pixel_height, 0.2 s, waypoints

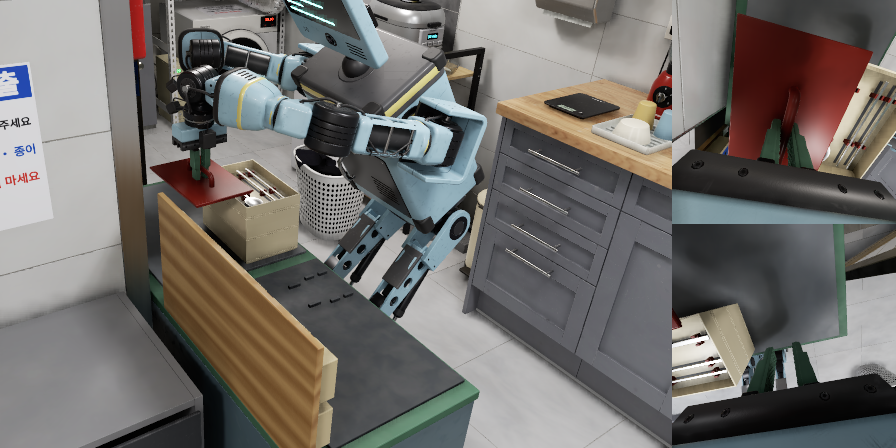R -282 698 1656, 0 100 0, -59 0 81, 24. L -256 688 1401, 0 100 0, 78 1 63, 11. Base. Camera 903, 4 49 87, 100 -8 0

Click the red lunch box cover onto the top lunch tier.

R206132206500500500500 L223167215501502499489 B500500500
